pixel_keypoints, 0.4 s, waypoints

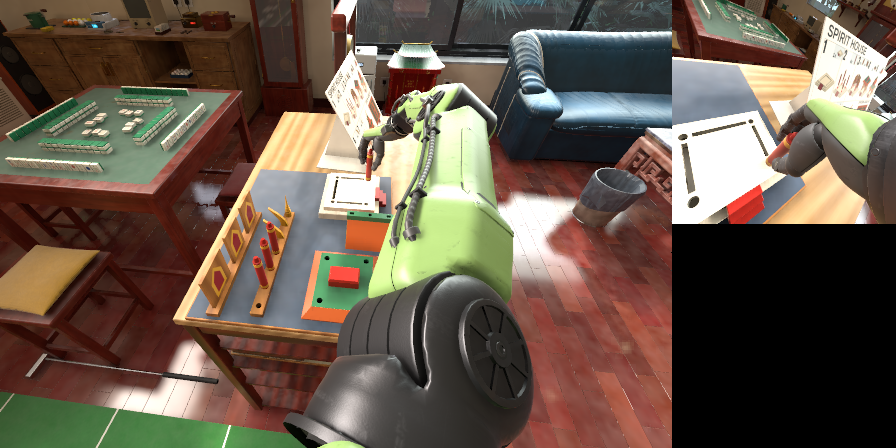R 101 -181 871, -10 74 67, -54 -61 59, 28, tips 15 26 125, 24 68 126, 6 68 126, -10 40 63. Base. Head -62 46. Camera 607, -1 -70 -72

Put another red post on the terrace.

R540341487538408484527394491t500500500i499500500m500501500r500501502 B500500500
